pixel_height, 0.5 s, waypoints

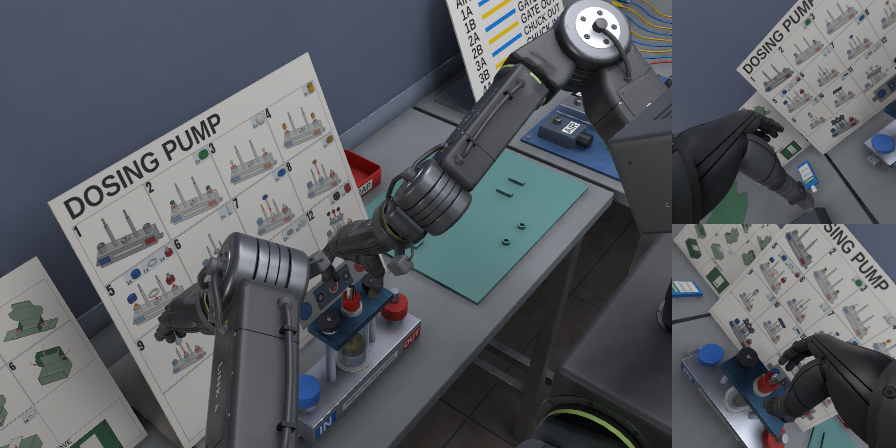R 8 737 714, 0 100 0, -90 0 44, 46, tips 13 10 104, 20 69 105, 5 69 105, -9 34 56, -18 33 50. L -139 632 524, 0 100 0, 76 0 -65, 81, tips 13 10 103, 18 -89 104, 3 -90 105, -11 -90 102, -24 -88 86. Base. Camera 934, -1 66 75, 100 2 0

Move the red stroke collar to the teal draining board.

R350291185500501500489t500506500i500495500m500495500r500500499l500500500 L217346302500500500500 B500500500
